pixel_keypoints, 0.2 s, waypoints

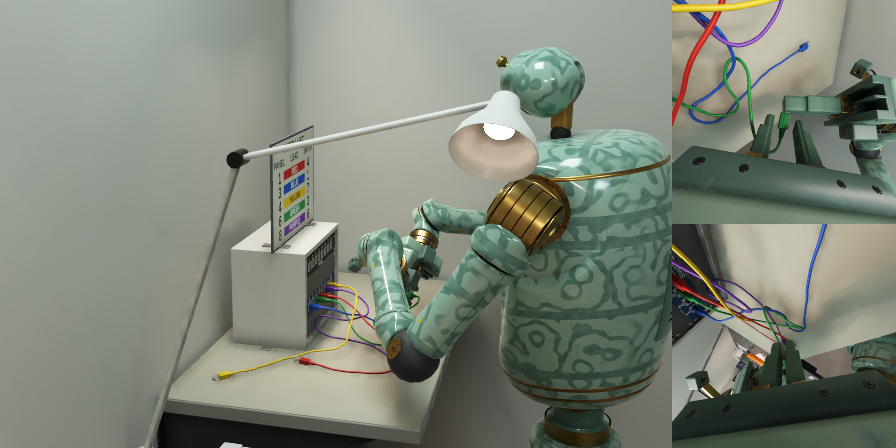R 154 157 1929, -33 82 -46, 77 52 38, 7. L 161 154 1895, 35 49 80, 43 -84 33, 27. Base. Camera 1534, 0 -97 -24

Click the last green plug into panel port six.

R583536500564599501571606499 L556566501576589501568617501
